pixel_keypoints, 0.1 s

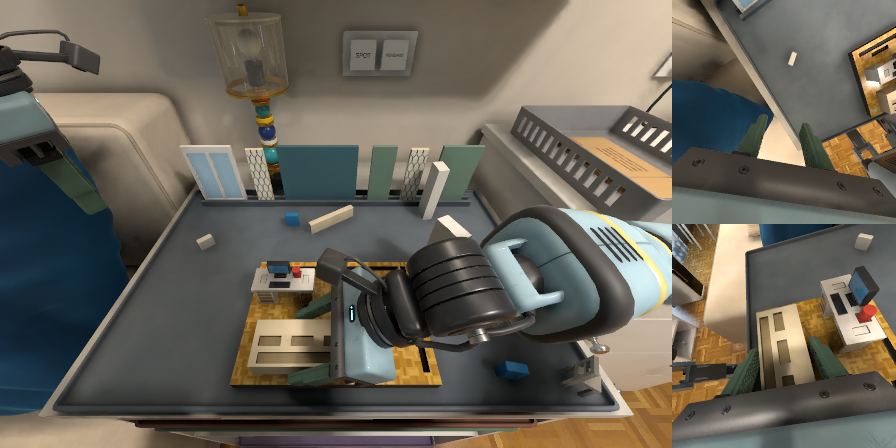R -43 158 321, -72 49 49, 0 -71 70, 68. L -323 -39 314, 1 70 72, 74 48 -48, 45. Base. Head 0 45. Camera 390, 0 -71 -71

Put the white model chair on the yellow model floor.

R543620427462727437469617448 L157303500 B500500500
